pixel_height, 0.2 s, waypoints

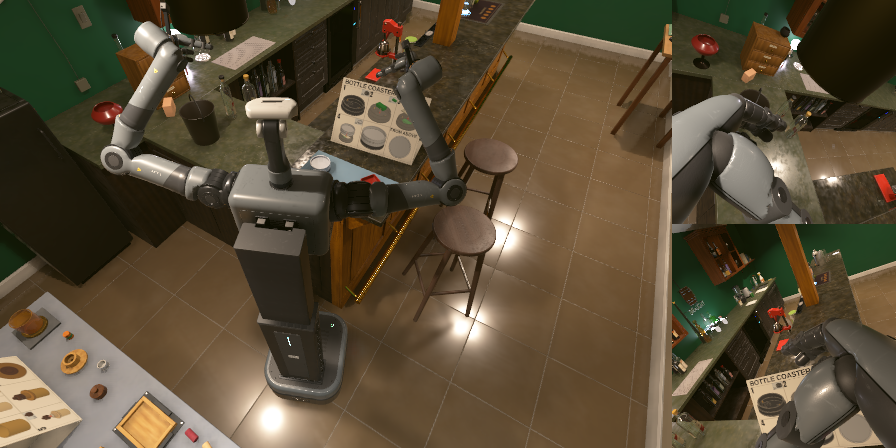R 174 588 1120, -68 50 54, 62 -1 79, 96, tips 17 -13 122, 29 106 124, 6 107 125, -18 107 121. L -451 546 1168, 65 46 61, 76 -31 -57, 96, tips 17 13 122, 29 -106 123, 6 -107 125, -18 -107 121. Base. Camera 1131, 0 78 62, 100 0 0

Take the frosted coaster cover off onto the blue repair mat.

R389066543 L198047584500500500491m500543489r503532498 B500500500
